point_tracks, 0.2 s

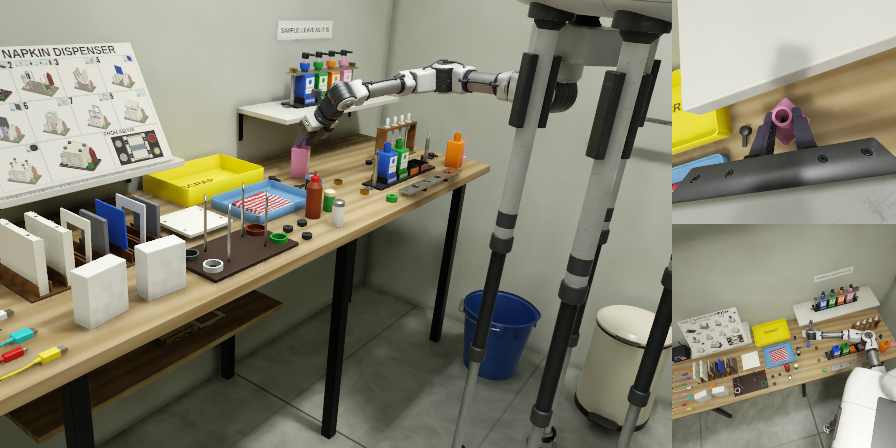R -104 -253 1842, -54 49 68, 68 -23 70, 24. Base. Camera 581, 8 -92 -38
0: (321.8, 117.3, 1.760)
1: (296.1, 141.8, 1.826)
2: (306.3, 140.0, 1.857)
base: (0.000, 0.000, 0.000)

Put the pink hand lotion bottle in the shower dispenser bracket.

0: (338.4, 112.8, 1.776)
1: (312.9, 137.1, 1.844)
2: (321.8, 135.5, 1.872)
